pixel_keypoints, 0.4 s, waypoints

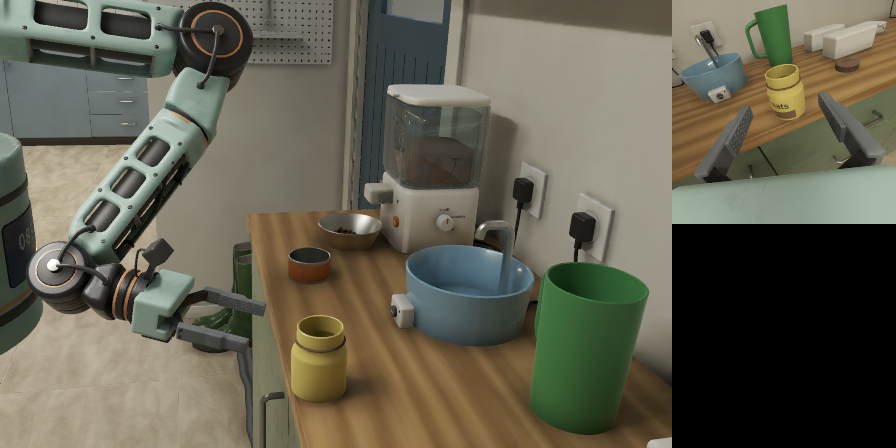R -108 123 788, 97 24 -4, -12 34 -93, 80. Camera 472, 4 -94 -35

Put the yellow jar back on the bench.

R315609500419618500398677500
